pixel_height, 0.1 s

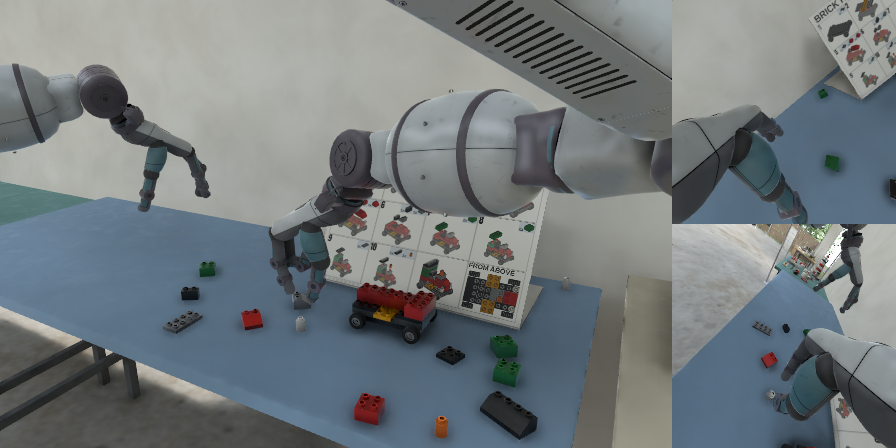R -62 364 769, 0 100 1, -80 0 60, 13, tips 22 35 153, 23 82 155, 9 54 93. L -345 282 1049, -1 100 0, -64 -1 -77, 119, tips 21 14 152, 30 -130 154, 6 -130 154. Base. Camera 447, 0 31 95, 100 1 0

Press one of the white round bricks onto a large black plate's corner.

R301292073499500500501t500500500i500500500m500500500 L174196164500500500500t500500500 B500500500
